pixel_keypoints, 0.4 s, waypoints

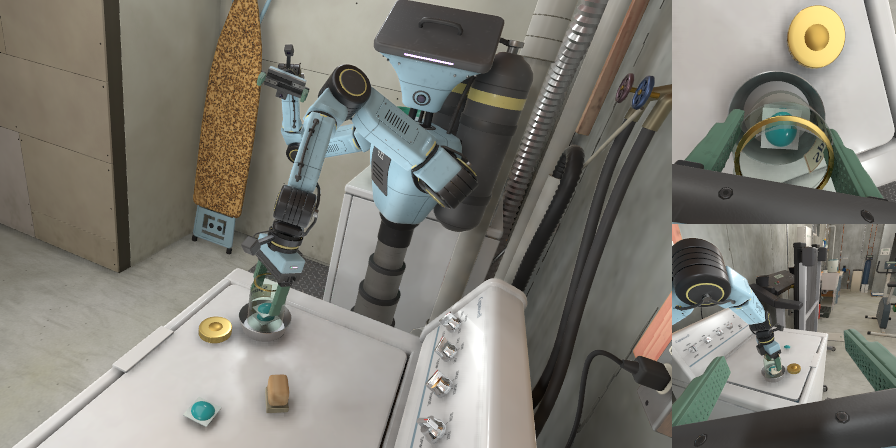R -146 -363 1107, 0 50 -87, -93 -31 -18, 110. L -145 152 848, -32 89 32, -56 -45 69, 74. Camera 1515, 18 -89 -43

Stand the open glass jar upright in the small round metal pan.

R450285500 L445532513417584521441633503
